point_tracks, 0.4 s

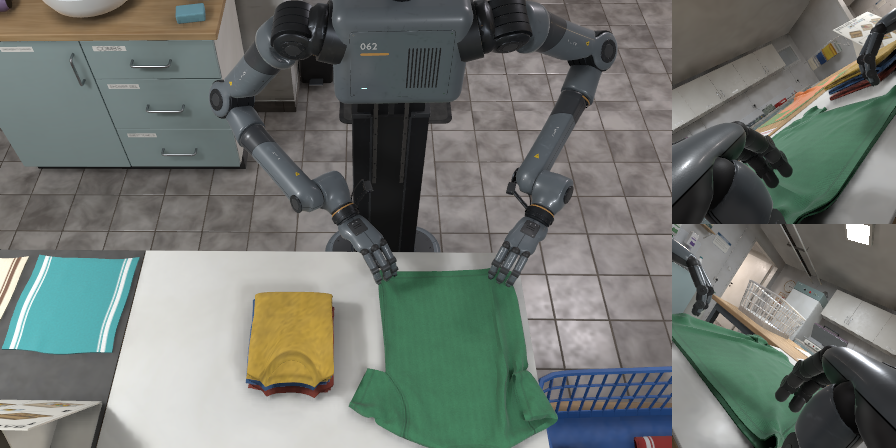R 109 101 1488, 36 83 44, 39 29 -87, 47, tips 17 15 123, 26 78 125, 6 78 125, -15 79 121. L 377 106 1477, -30 83 47, 46 -31 83, 49, tips 17 -13 124, 26 -79 124, 6 -79 124, -15 -78 121. Base. Camera 1284, -3 -60 -80
0: (364.7, 223.9, 1.435)
1: (375.6, 261.7, 1.517)
2: (388.8, 271.9, 1.459)
3: (0.017, 0.015, 0.123)
4: (0.026, 0.078, 0.125)
5: (0.006, 0.078, 0.125)
6: (-0.015, 0.079, 0.121)
10: (522.3, 226.0, 1.421)
11: (502.8, 263.8, 1.506)
12: (495.4, 274.8, 1.448)
13: (0.017, -0.013, 0.124)
14: (0.026, -0.079, 0.124)
15: (0.006, -0.079, 0.124)
16: (-0.015, -0.078, 0.121)
base: (0.000, 0.000, 0.000)

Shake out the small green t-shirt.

0: (364.7, 222.5, 1.438)
1: (375.6, 260.3, 1.520)
2: (388.8, 270.5, 1.462)
4: (0.026, 0.079, 0.125)
5: (0.006, 0.079, 0.125)
6: (-0.015, 0.079, 0.122)
10: (521.9, 224.7, 1.425)
11: (502.5, 262.4, 1.510)
12: (494.9, 273.5, 1.452)
13: (0.017, -0.011, 0.123)
14: (0.027, -0.079, 0.124)
